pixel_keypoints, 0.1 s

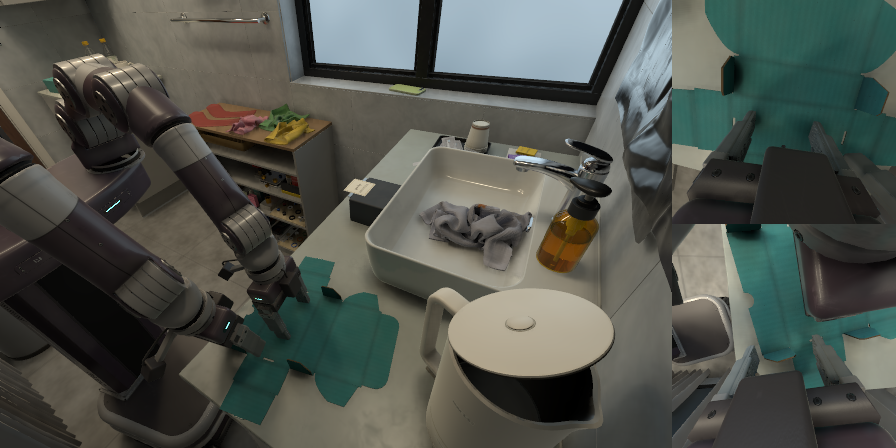R -179 216 580, 28 60 75, 91 9 -41, 77. L -87 183 637, 26 78 56, -37 62 -69, 78. Base. Camera 559, -7 -76 -64

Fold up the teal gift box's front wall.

R364638500 L435576508444669506468606510 B500500500
